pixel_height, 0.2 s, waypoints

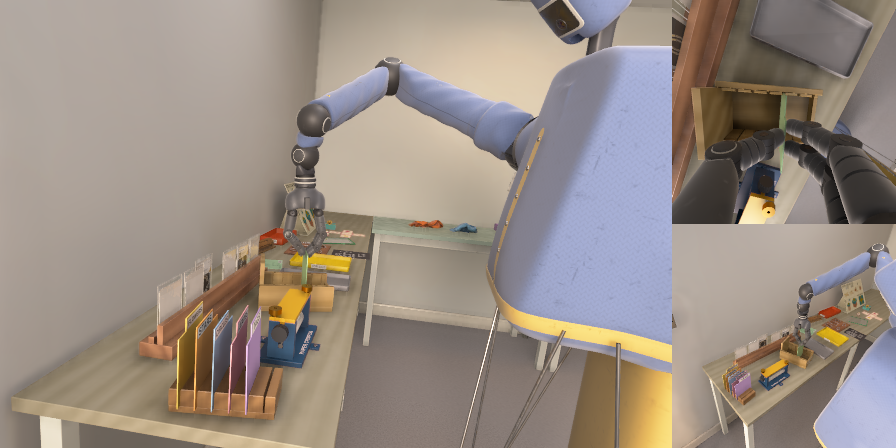R -64 264 1071, 8 100 2, 98 -8 21, 0, tips 0 -10 176, 15 10 178, -15 9 178. Camera 428, 2 17 99, 100 -9 0

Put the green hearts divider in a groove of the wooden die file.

R305249161500500502500t500510496i500492497m500492497
